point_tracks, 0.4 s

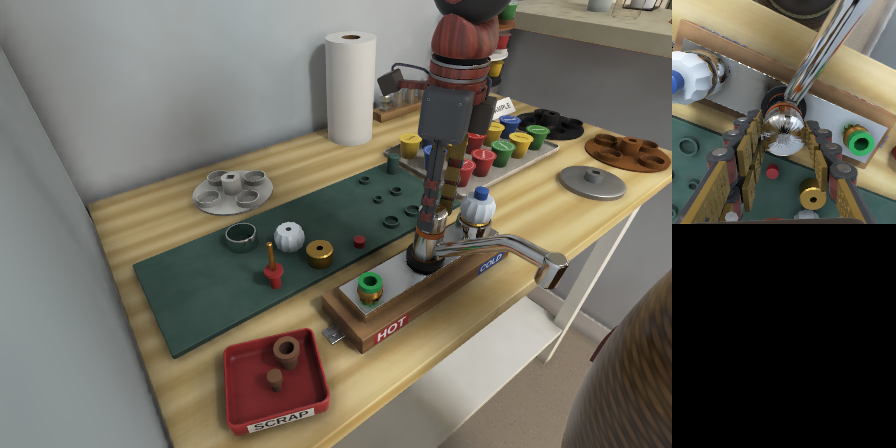R 138 -22 542, 1 78 62, -47 56 -69, 39. Camera 471, -2 -78 -62
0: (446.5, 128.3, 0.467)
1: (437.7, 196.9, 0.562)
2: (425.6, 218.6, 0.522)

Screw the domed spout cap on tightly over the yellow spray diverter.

0: (448.1, 129.2, 0.466)
1: (441.0, 195.2, 0.566)
2: (425.1, 222.5, 0.516)
